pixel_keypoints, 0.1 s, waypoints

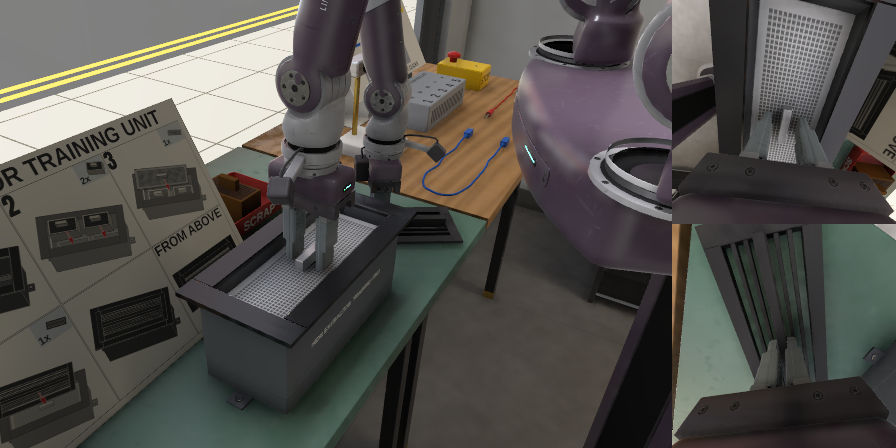R 75 -13 1025, -3 85 52, 9 52 -85, 12. L -33 35 742, -4 85 53, -86 -29 41, 34. Base. Camera 549, 4 -85 -52

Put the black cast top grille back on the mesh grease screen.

R548365481542457478543466487 L473380467453504470489523469 B500500501
